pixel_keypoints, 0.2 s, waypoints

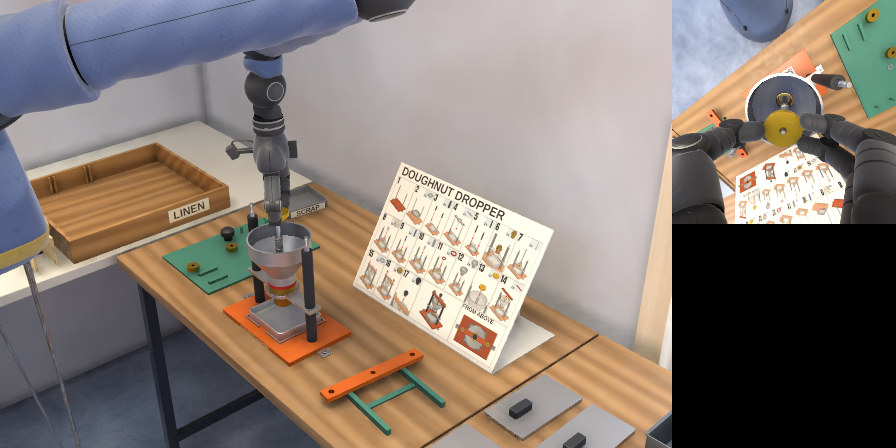R -117 -19 1656, 5 88 47, -2 -47 88, 38, tips 0 -34 159, 15 27 160, -15 27 160. Base. Camera 1036, -3 -88 -48

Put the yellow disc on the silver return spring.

R436410504441500508441485500t500505498i500496499m500496499 B500500500
